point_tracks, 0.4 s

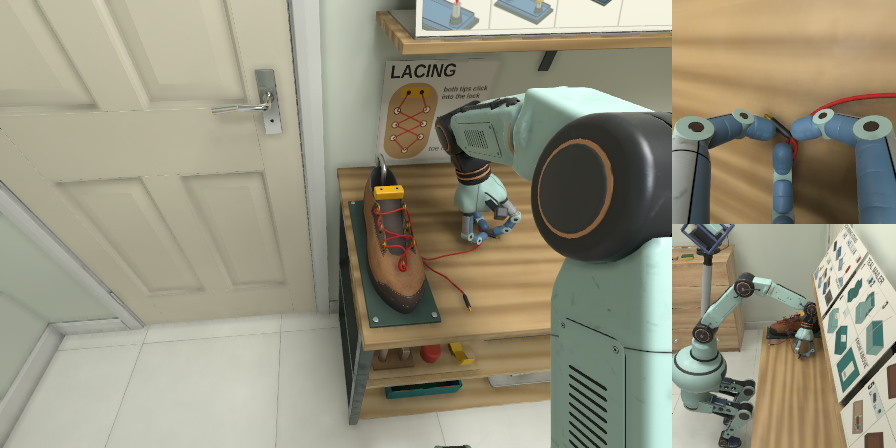R 331 22 648, 43 76 49, -80 7 59, 16, tips 0 -17 133, 14 7 132, -14 6 131. Base. Head -5 46. Camera 1305, 0 -70 -72
0: (476.3, 188.3, 0.588)
1: (496.3, 232.7, 0.637)
2: (478.0, 233.5, 0.659)
3: (0.000, -0.017, 0.133)
4: (0.014, 0.007, 0.132)
5: (-0.014, 0.006, 0.131)
base: (0.000, 0.000, 0.000)
head: (-0.082, 0.799)

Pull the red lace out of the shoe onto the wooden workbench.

0: (476.5, 188.0, 0.589)
1: (497.3, 232.7, 0.636)
2: (477.5, 233.5, 0.659)
3: (0.000, -0.017, 0.132)
4: (0.014, 0.008, 0.133)
5: (-0.015, 0.011, 0.134)
head: (-0.085, 0.799)
